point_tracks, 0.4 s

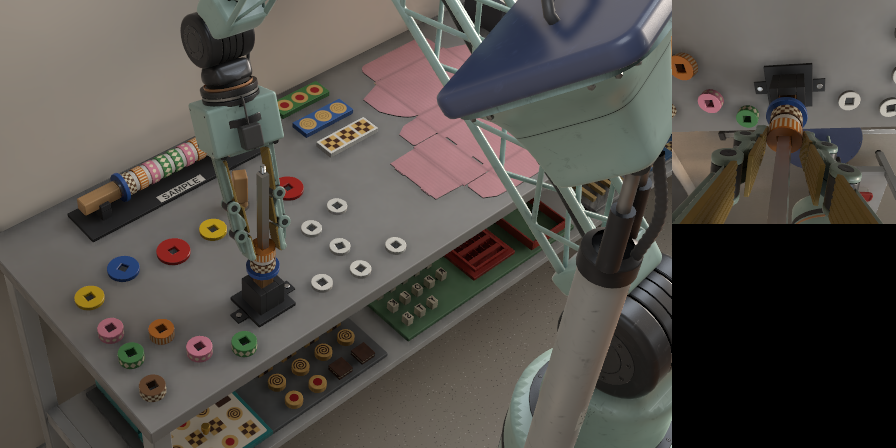R -120 24 1810, 17 91 37, 87 -32 37, 41. Base. Camera 1463, 4 -70 -71
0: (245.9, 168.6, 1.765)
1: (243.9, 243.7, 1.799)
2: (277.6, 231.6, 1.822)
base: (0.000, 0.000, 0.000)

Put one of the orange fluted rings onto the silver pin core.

0: (245.9, 169.4, 1.767)
1: (240.2, 245.8, 1.798)
2: (281.3, 231.0, 1.825)
